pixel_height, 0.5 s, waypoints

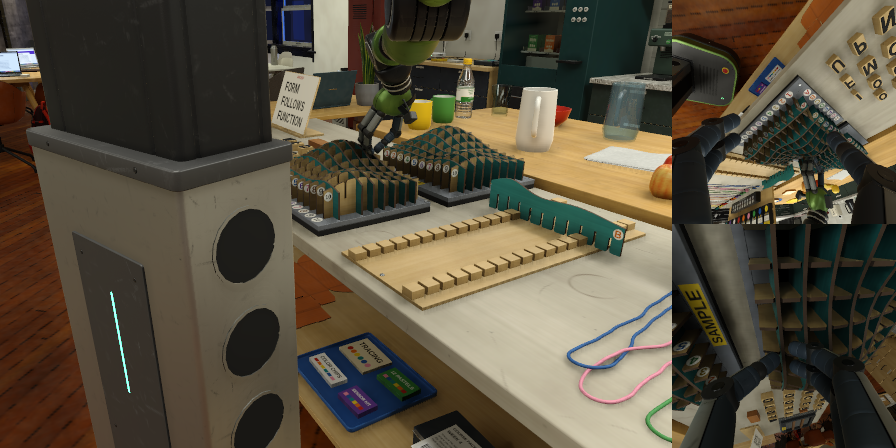R 84 269 1169, -34 92 22, -81 -17 -55, 9, tips 0 -13 145, 12 13 147, -12 13 147. L -250 171 1136, 43 90 3, 35 -20 91, 94, tips 0 56 146, 12 -55 147, -12 -55 146. Base. Camera 381, 0 36 93, 100 1 0

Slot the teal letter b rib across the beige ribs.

R377145111500500500503t500498500i500501500m500501500 L218104209500500500501t500500500i500500500m500500500 B500500500
